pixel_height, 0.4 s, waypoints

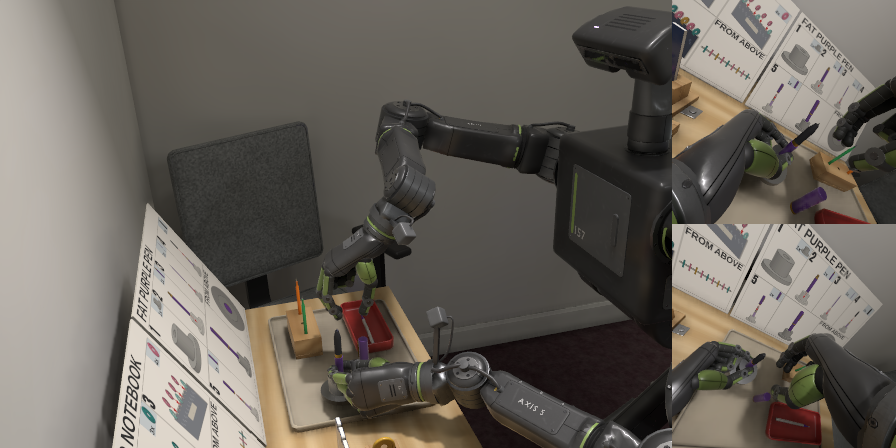R -18 583 966, 0 100 -1, -100 0 -1, 26, tips 15 26 125, 24 67 125, 7 67 125, -10 40 66, -21 39 59. L -37 667 923, -52 27 81, 84 1 54, 0, tips 15 -40 123, 16 -61 124, 7 -45 63, -10 -43 56, -22 -42 51. Base. Camera 723, -3 41 91, 100 7 0

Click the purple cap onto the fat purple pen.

R357306128500469500499t500500500i500500500m500500500l501500499 L341366056t506463478i512549464m500500500r500500500l500500500 B500500500
